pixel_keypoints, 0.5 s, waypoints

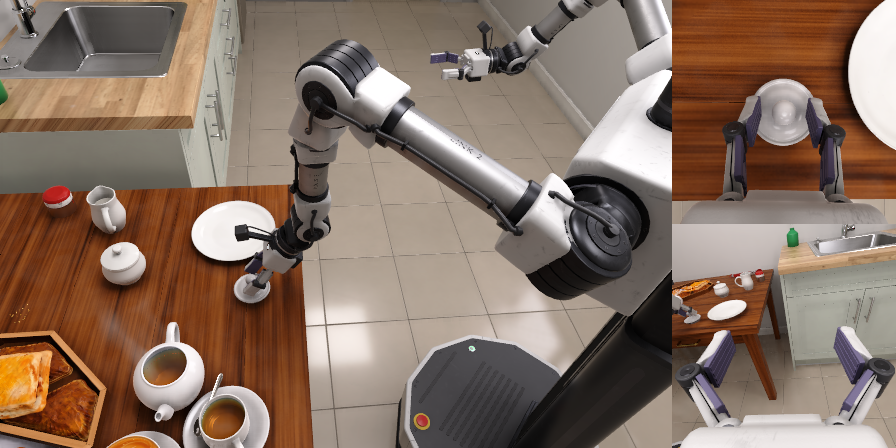R 267 -421 1257, -99 12 -7, -13 -65 75, 96. L -181 118 1008, -61 58 54, -7 -72 69, 47. Camera 1610, 4 -69 -72

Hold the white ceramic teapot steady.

R641258500605278500592252500 L446533500416572486416587514
